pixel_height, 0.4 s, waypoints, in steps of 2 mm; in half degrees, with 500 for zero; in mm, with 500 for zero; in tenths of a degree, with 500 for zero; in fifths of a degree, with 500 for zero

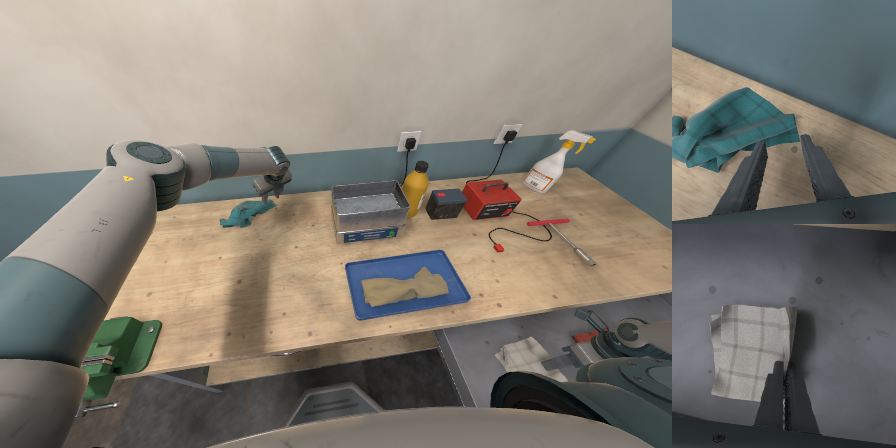R 649 796 133, -15 99 -3, 98 15 13, 3. L -267 608 686, -32 88 35, 75 0 66, 45. Base. Head -8 48. Camera 1581, 0 75 67, 100 0 0

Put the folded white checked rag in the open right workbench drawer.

R556362389498500520502 L270197486 B500499500
